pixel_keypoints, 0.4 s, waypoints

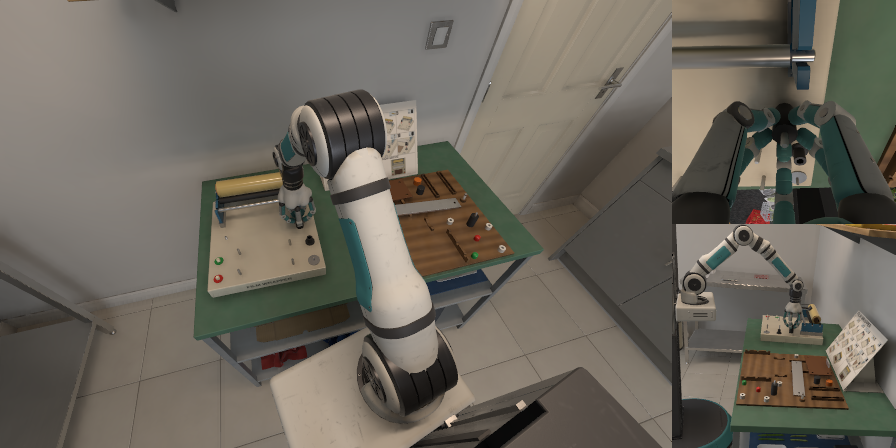R -128 -23 951, 0 64 77, 75 51 -43, 27, tips 0 -21 147, 21 -7 146, 12 18 147, -13 17 146, -20 -6 147. Base. Camera 819, 0 -64 -77

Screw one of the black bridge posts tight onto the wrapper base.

R458449496453488484470486509t500493499i507498500m504504499r496505500l494498499 B500500500
